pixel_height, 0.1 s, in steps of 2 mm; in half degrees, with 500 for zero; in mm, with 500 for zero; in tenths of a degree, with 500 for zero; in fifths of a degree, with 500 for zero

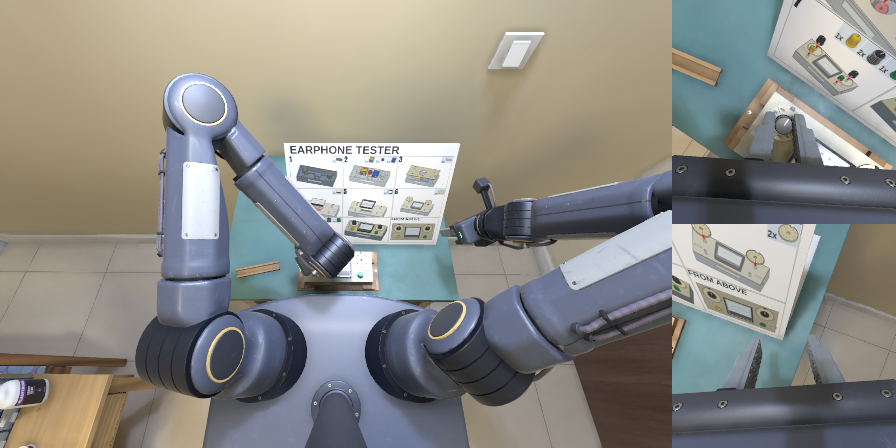R 304 660 323, -18 91 38, 91 0 41, 47. L -55 708 265, -20 92 34, 86 1 50, 18. Base. Head 0 63. Camera 1563, 0 89 45, 100 0 0

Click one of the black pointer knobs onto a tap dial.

R453227452 L315255426500500500482 B500500500
